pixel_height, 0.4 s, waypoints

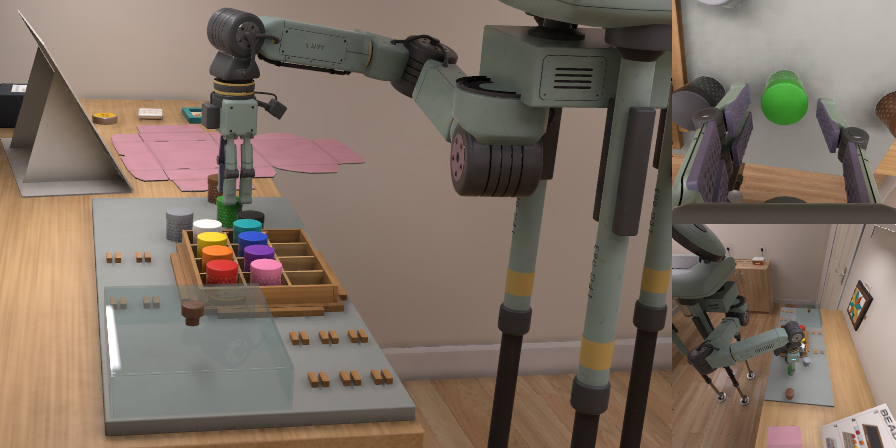R -137 495 1710, 0 100 0, -39 0 92, 56. Base. Camera 576, 2 30 95, 100 -6 0

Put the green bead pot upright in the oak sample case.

R229196065500500500500 B500500500
